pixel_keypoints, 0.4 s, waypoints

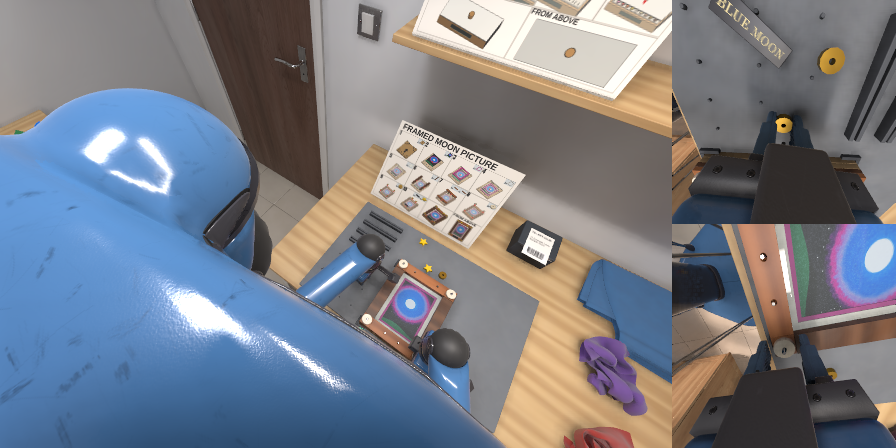R 226 364 717, 0 51 86, 61 -68 41, 43. L 90 178 868, 0 51 86, 70 -62 37, 23. Base. Camera 862, 0 -51 -86

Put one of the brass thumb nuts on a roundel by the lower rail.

R611688457590714458599676468 L531565433530580440525592442 B500500500
